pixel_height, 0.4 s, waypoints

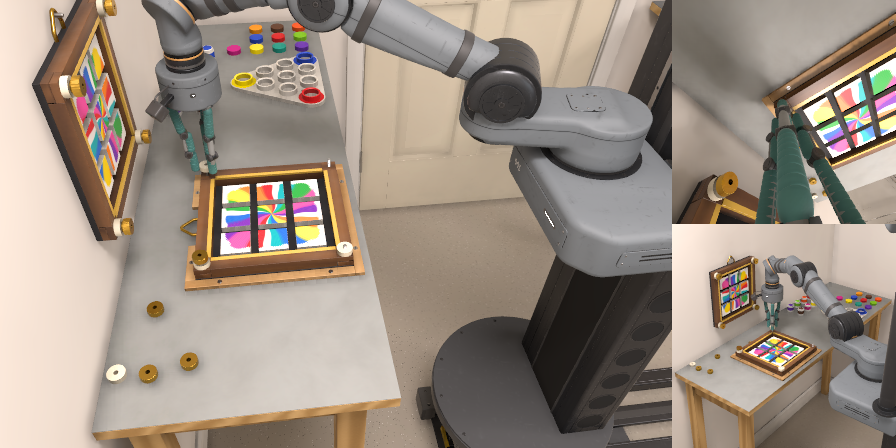R -244 641 840, 0 100 -1, 96 0 30, 24. Camera 700, 0 69 72, 100 0 0

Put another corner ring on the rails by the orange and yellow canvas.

R205166048500500500491
